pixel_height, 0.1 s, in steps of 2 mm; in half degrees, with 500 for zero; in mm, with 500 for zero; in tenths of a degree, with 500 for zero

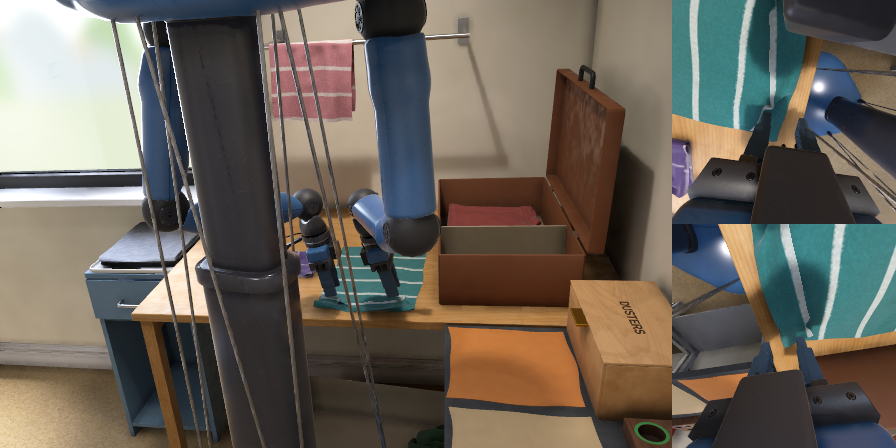R 85 688 1238, 25 97 -5, 16 0 99, 35. L -63 688 1262, 18 98 -2, -16 1 -99, 36. Base. Camera 1516, -3 38 92, 100 8 0

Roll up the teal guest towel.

R392286414 L331286414499500500500 B500500500
